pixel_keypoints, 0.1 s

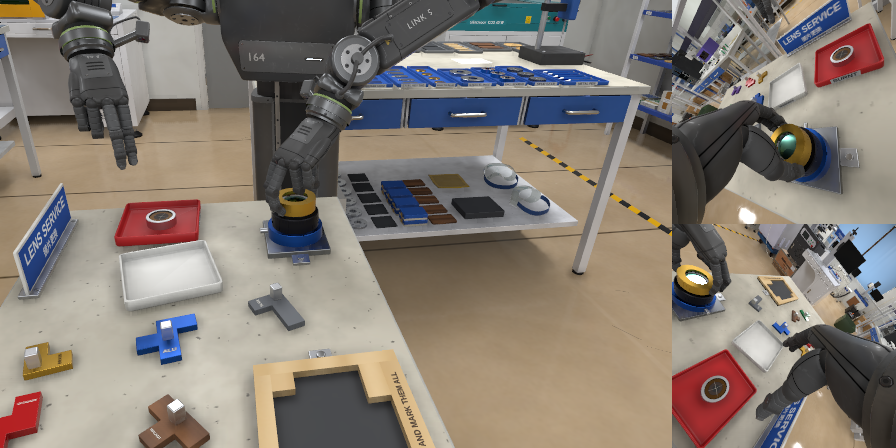R -286 -103 673, -3 88 47, 48 43 -77, 81, tips 12 -10 103, 20 88 105, 5 90 106, -8 34 56, -18 33 50. L -59 -36 729, -2 88 48, 69 -34 65, 52, tips 12 -8 105, 20 -72 105, 4 -72 105, -8 -35 48, -18 -34 43. Base. Camera 381, 3 -88 -47

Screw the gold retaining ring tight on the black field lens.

R268243500t500500500i500501500m500500500r500500500l500500499 L457340499476457481439466517t501476496i499513499m501514497r500500500l500499499 B500500500
